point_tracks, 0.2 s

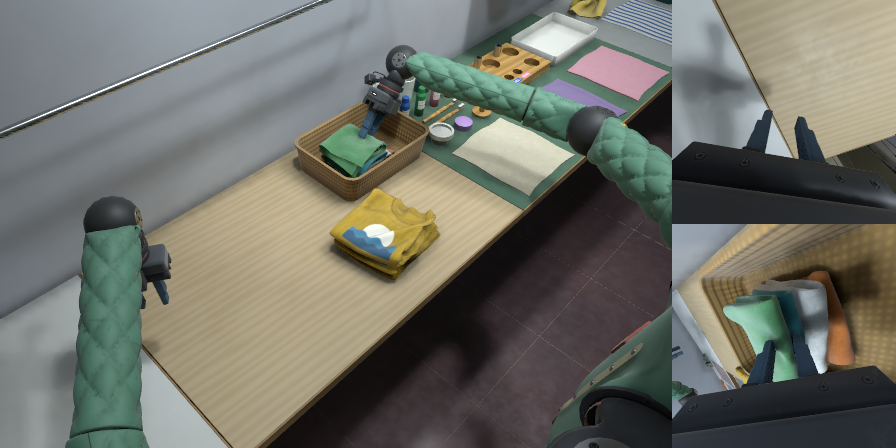R 83 -242 1553, -44 86 26, 55 3 83, 26. L -344 141 1080, 7 69 72, 98 -18 7, 33. Base. Camera 1027, 2 -70 -71
0: (386.0, 92.6, 1.522)
1: (361.2, 132.1, 1.533)
2: (369.8, 134.8, 1.572)
10: (130.6, 257.0, 0.993)
11: (165.8, 295.4, 1.082)
12: (137.8, 300.8, 1.078)
base: (0.000, 0.000, 0.000)

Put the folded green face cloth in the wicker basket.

0: (385.6, 92.4, 1.518)
1: (361.2, 132.6, 1.534)
2: (370.9, 134.7, 1.575)
10: (130.5, 257.1, 0.993)
11: (165.7, 295.4, 1.082)
12: (137.7, 300.8, 1.078)
